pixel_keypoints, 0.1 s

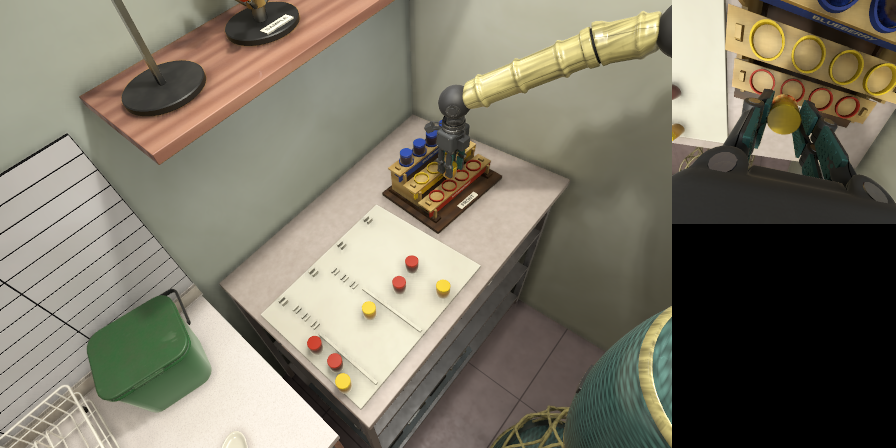R 349 -178 1288, 16 62 77, 76 -58 31, 36. Base. Camera 1123, -16 -61 -77

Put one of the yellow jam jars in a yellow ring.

R619344518612396518622385516 B500500500
